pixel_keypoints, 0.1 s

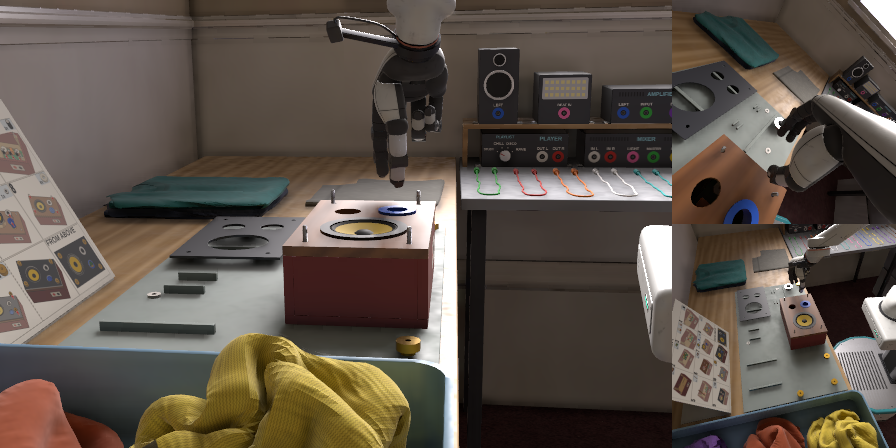R 87 -83 1221, 2 97 23, -5 -23 97, 60, tips 21 26 176, 34 107 178, 9 107 178, -14 57 90, -30 55 83. Base. Camera 347, -2 -97 -23

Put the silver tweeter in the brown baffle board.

R554301535554424535556410536t500500500i500500500m500500500r500500502l500501502 B500500500
